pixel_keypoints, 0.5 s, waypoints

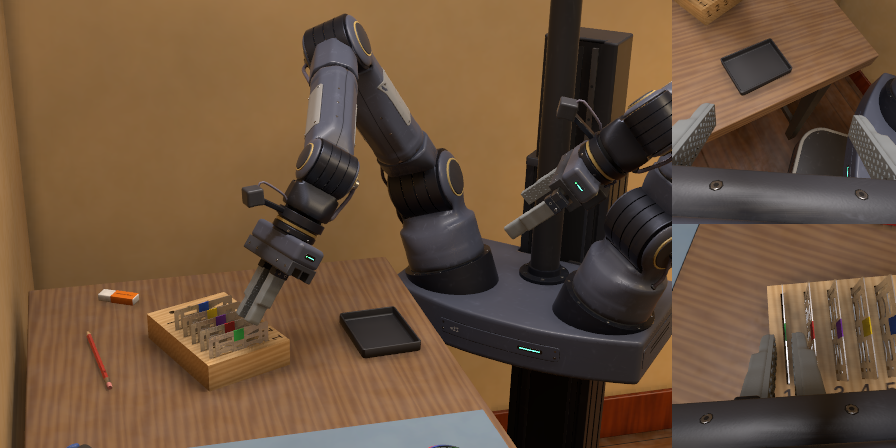R -117 121 1540, -47 88 1, -57 -32 76, 12. L 263 -18 1566, -69 50 52, 33 -41 85, 110. Camera 1644, 0 -92 -38

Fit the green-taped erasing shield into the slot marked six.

R446541500411663500399648500 L754411500694452500676508500
